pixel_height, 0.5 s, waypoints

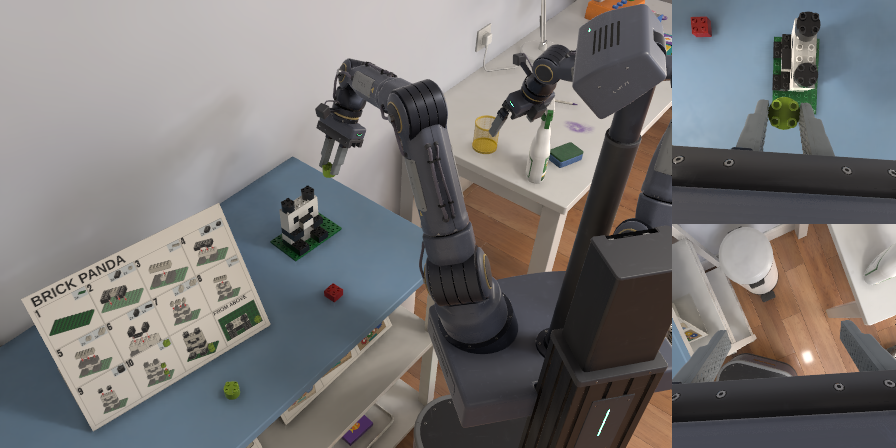R 408 974 1398, -20 92 34, 87 1 49, 110. L -47 987 1264, -31 91 -27, -66 0 75, 30. Base. Camera 1193, -2 68 73, 100 3 0

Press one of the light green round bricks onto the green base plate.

R512123219 L332205077500494500470 B500500500
